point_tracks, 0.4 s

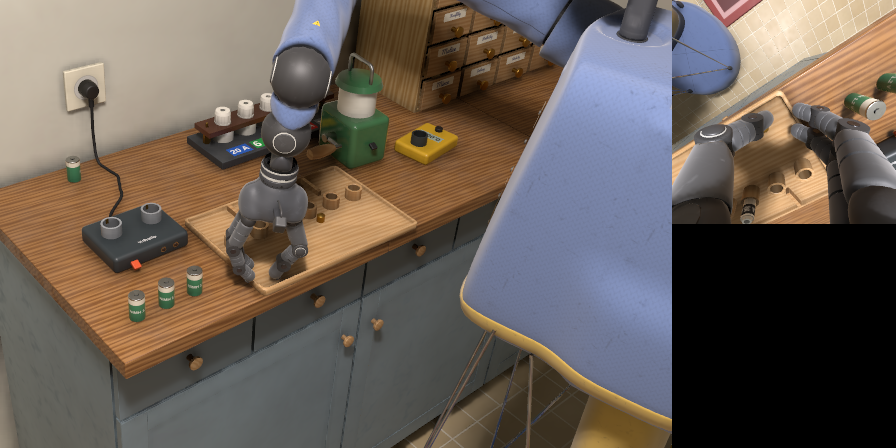R -127 72 1486, -19 81 56, -97 -9 -20, 24, tips 0 -26 178, 15 20 178, -15 21 178. Camera 1817, 9 -82 -57
0: (271.1, 207.6, 1.420)
1: (273.1, 266.4, 1.491)
2: (247.6, 264.4, 1.482)
3: (0.000, -0.026, 0.178)
4: (0.015, 0.020, 0.178)
5: (-0.015, 0.021, 0.178)

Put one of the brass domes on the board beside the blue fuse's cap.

0: (270.5, 205.0, 1.421)
1: (272.0, 263.7, 1.492)
2: (248.0, 261.8, 1.484)
3: (0.000, -0.023, 0.177)
4: (0.015, 0.021, 0.178)
